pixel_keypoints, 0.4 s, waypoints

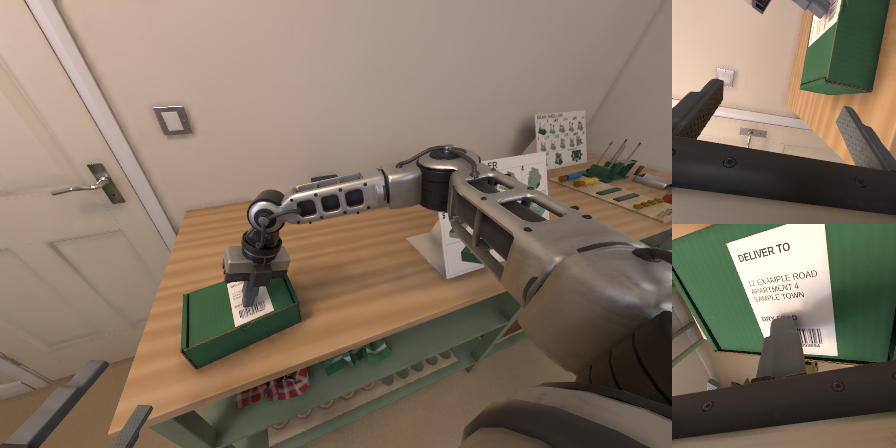R -181 156 463, -33 86 40, 82 6 57, 0. L -277 220 284, 4 -52 85, 1 85 52, 110. Base. Head -29 35. Camera 485, 0 -81 -58

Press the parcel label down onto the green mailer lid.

R422538493 L156920503306786502253717502 B500500500
